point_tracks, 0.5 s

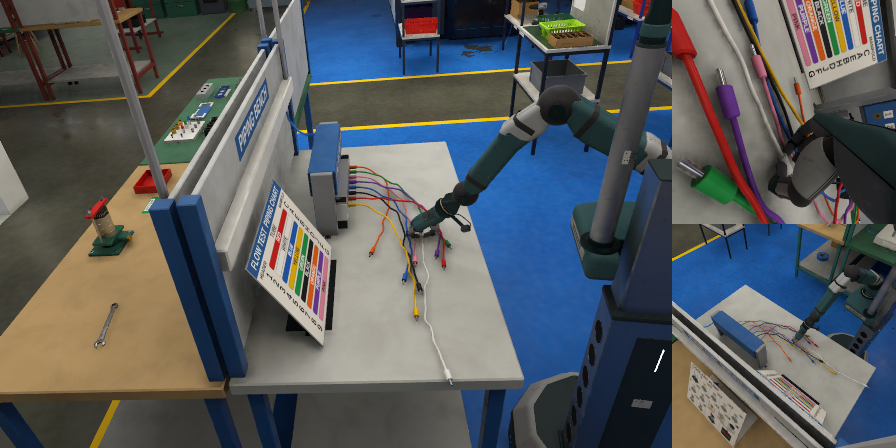R 282 42 1632, 4 52 85, -99 11 -2, 3, tips 18 34 106, 18 61 108, 6 43 74. Base. Camera 964, -9 -83 -55
0: (424.5, 216.4, 1.529)
1: (423.8, 235.3, 1.632)
2: (416.8, 236.1, 1.632)
3: (0.018, 0.034, 0.106)
4: (0.018, 0.061, 0.108)
5: (0.006, 0.043, 0.074)
base: (0.000, 0.000, 0.000)

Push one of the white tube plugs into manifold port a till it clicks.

0: (424.7, 217.1, 1.533)
1: (423.9, 235.9, 1.635)
2: (417.9, 236.6, 1.635)
3: (0.018, 0.039, 0.103)
4: (0.019, 0.053, 0.104)
5: (0.006, 0.043, 0.071)
